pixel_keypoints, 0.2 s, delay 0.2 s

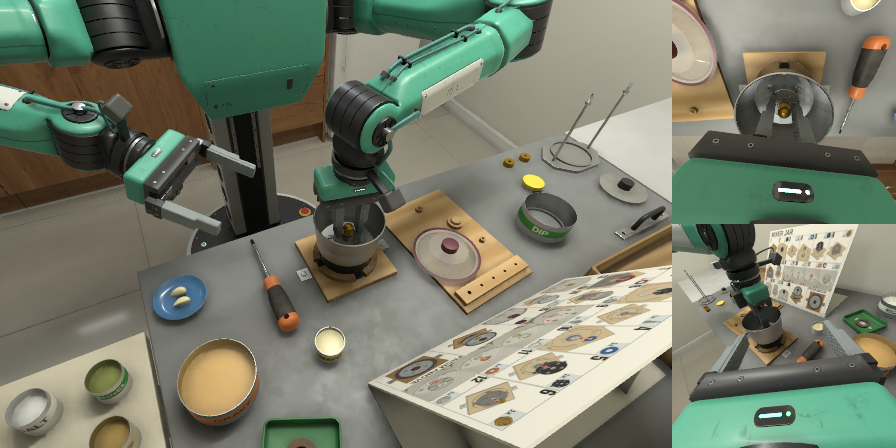R -149 -40 523, 92 38 8, -23 71 -67, 110. L 21 5 621, -5 67 74, -95 18 -23, 26. Base. Camera 550, 6 -67 -74

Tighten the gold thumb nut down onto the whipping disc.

R313406500 L518421499506518484516489514 B500500500
